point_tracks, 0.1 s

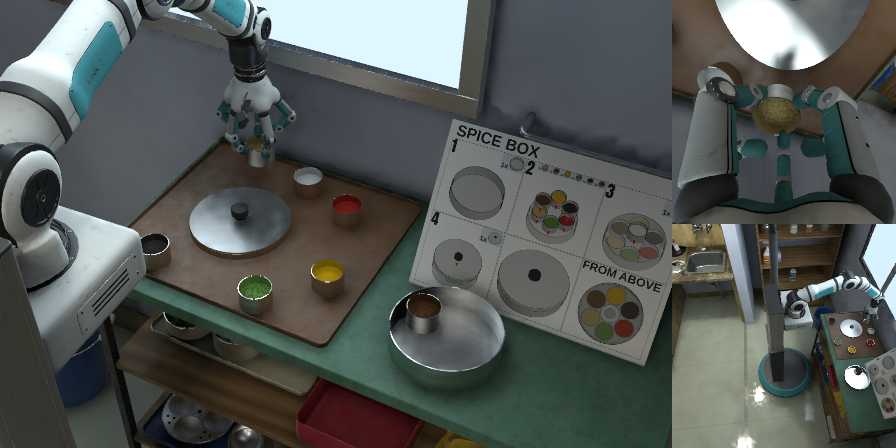R -160 -165 1718, 0 76 65, -51 -56 65, 51, tips 0 -43 147, 29 -10 146, 16 22 108, -18 24 147, -26 -8 108. Base. Camera 1101, 0 -76 -65
0: (250.5, 87.3, 1.640)
1: (262.4, 148.6, 1.695)
2: (246.4, 130.7, 1.741)
3: (0.000, -0.043, 0.147)
4: (0.029, -0.010, 0.146)
5: (0.016, 0.022, 0.108)
6: (-0.018, 0.024, 0.147)
7: (-0.026, -0.008, 0.108)
base: (0.000, 0.000, 0.000)

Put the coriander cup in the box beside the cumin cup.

0: (261.0, 97.0, 1.612)
1: (267.3, 158.0, 1.669)
2: (261.6, 141.7, 1.710)
3: (0.000, -0.039, 0.146)
4: (0.023, -0.007, 0.144)
6: (-0.011, 0.014, 0.143)
